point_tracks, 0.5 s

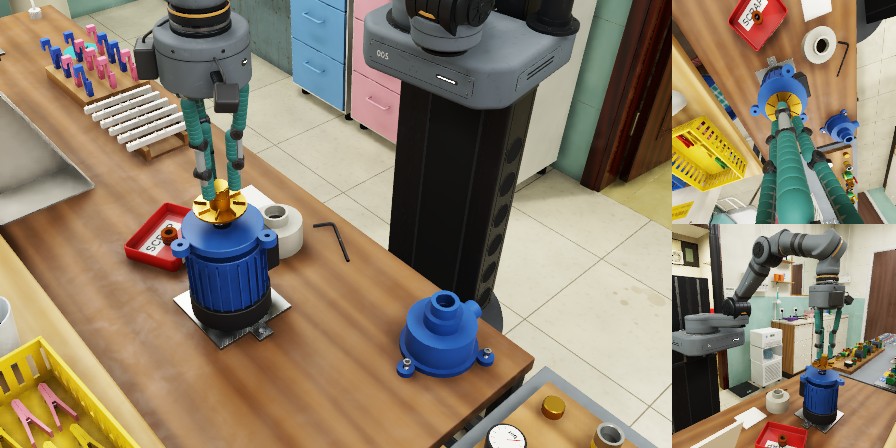R -145 -53 862, -2 77 63, 42 -57 71, 24. Base. Camera 732, 1 -77 -64
0: (207.0, 91.4, 0.786)
1: (206.3, 188.9, 0.846)
2: (226.0, 169.9, 0.877)
base: (0.000, 0.000, 0.000)

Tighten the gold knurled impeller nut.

0: (207.0, 91.4, 0.786)
1: (203.3, 179.0, 0.862)
2: (230.6, 180.0, 0.861)
